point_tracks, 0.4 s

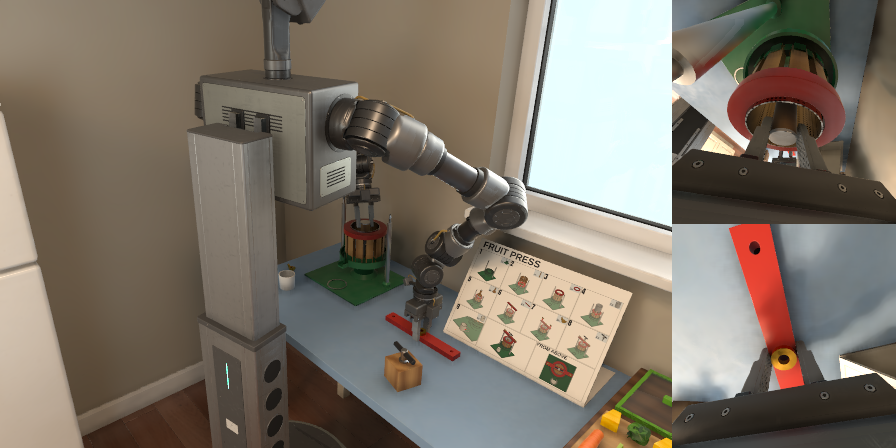R 249 320 1520, -1 92 40, 77 -25 59, 34. L 100 -1 1787, 7 100 -3, 98 -7 18, 34. Base. Camera 1667, 1 -92 -40
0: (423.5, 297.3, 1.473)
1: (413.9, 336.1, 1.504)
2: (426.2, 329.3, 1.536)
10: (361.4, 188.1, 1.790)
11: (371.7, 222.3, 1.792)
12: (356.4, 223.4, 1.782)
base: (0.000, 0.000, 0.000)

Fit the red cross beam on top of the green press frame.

0: (423.1, 289.7, 1.465)
1: (417.5, 326.8, 1.506)
2: (422.1, 324.3, 1.518)
10: (361.4, 188.4, 1.791)
11: (374.8, 222.4, 1.795)
12: (353.4, 223.9, 1.781)
